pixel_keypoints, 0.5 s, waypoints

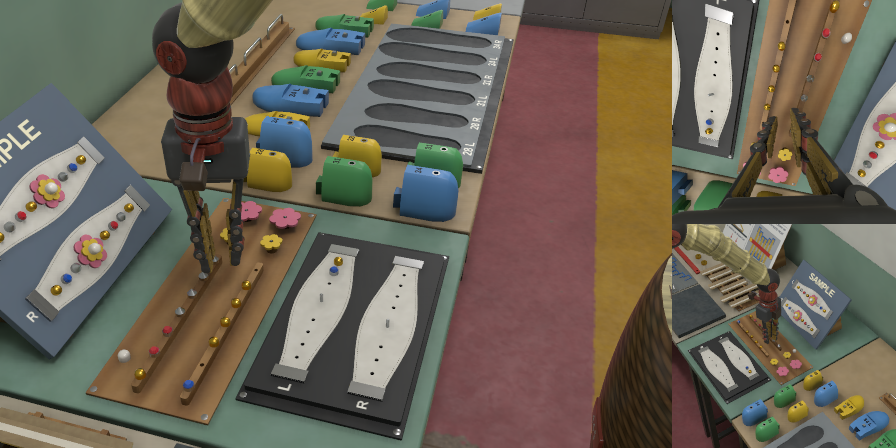R -146 33 913, 0 79 61, -100 2 -2, 21. Camera 651, 0 -79 -62

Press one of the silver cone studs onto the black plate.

R353427504381543503348544503
